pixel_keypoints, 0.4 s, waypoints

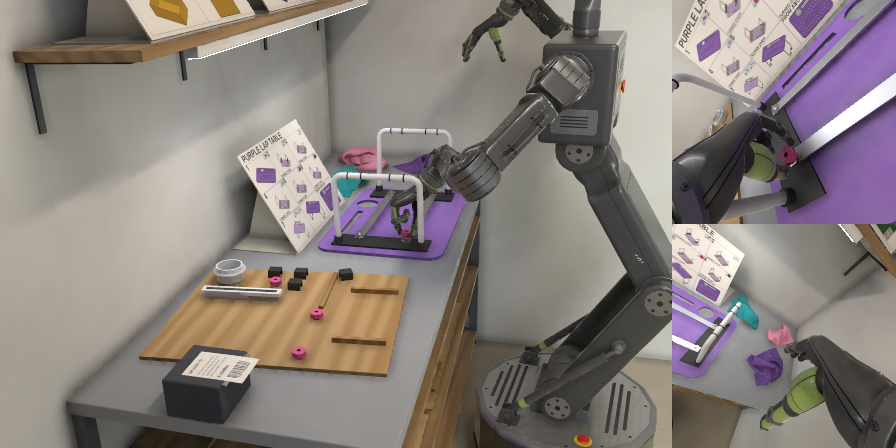R 463 -518 2170, 6 93 36, -90 -11 42, 96, tips 15 -12 123, 21 106 124, 4 106 125, -13 107 122, -28 104 102. L 186 19 1843, 0 97 24, 95 7 -31, 12, tips 1 -28 125, 28 -66 126, 6 -45 70, -10 -41 62, -21 -40 56. Base. Camera 742, -5 -93 -36

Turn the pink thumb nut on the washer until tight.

R647192500t500500500i500500500r500500500 L570443500573510501564508499t515493497i488507498m500500500r500500499l500500500 B500500500
